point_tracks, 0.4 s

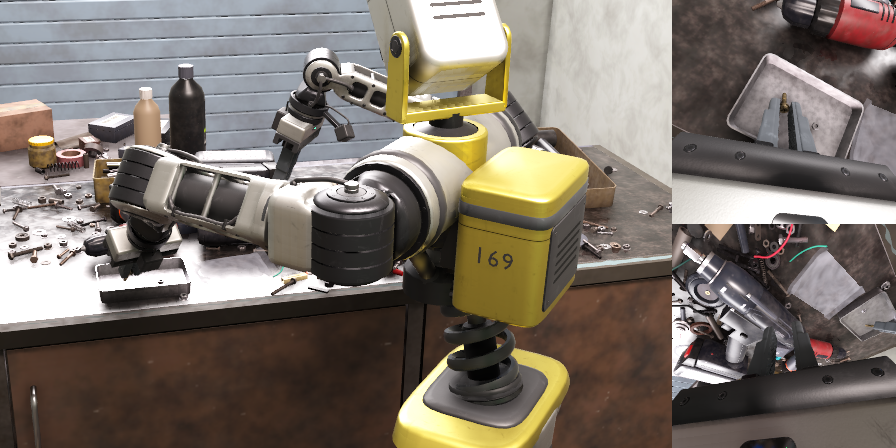R -95 -88 1784, -34 82 46, -32 35 -88, 20. L -344 75 1683, -37 48 79, 84 -19 51, 12. Camera 1619, 3 -92 -39
0: (303.5, 114.7, 1.730)
1: (285.5, 170.2, 1.802)
2: (277.1, 177.1, 1.767)
10: (145.2, 233.8, 1.588)
11: (138.4, 265.9, 1.691)
12: (120.3, 269.9, 1.675)

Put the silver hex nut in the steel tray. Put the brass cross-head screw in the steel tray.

0: (303.3, 114.7, 1.730)
1: (285.3, 170.2, 1.802)
2: (277.0, 177.1, 1.767)
10: (145.1, 233.7, 1.588)
11: (142.5, 264.8, 1.695)
12: (116.0, 270.8, 1.671)
